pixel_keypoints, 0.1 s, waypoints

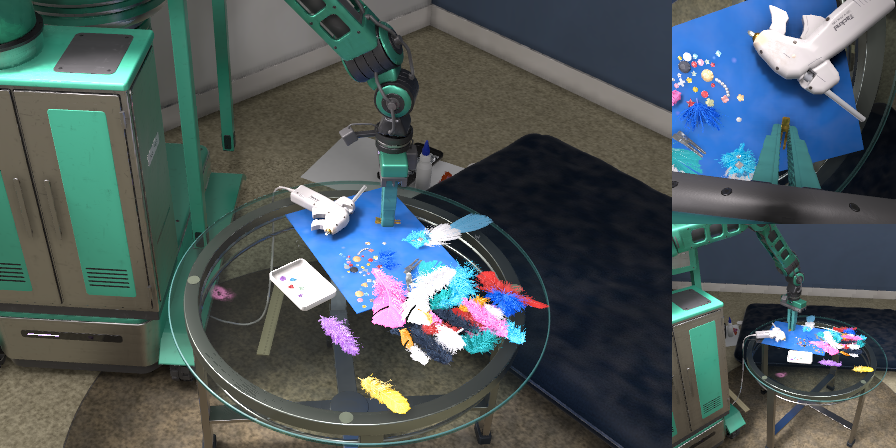R 100 -13 1684, -2 79 62, -3 -62 79, 10. Camera 1048, 2 -78 -62

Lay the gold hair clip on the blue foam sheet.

R554413500551500497550479503
